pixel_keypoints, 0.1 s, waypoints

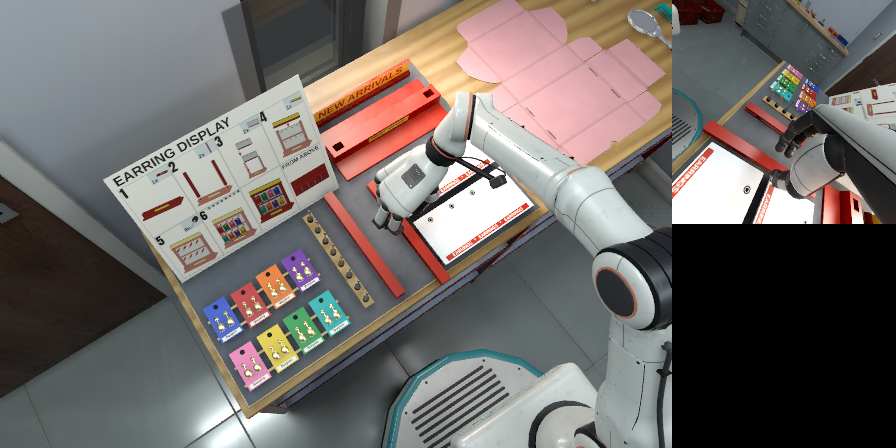R 155 -17 1102, 6 32 95, -83 54 -13, 33, tips 21 39 177, 33 93 178, 9 94 178, -14 57 94, -30 56 84. Base. Camera 1096, 0 -36 -93

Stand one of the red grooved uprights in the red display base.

R572457502577480501560496502t500503500i500498500m500498500r500500500l500500501
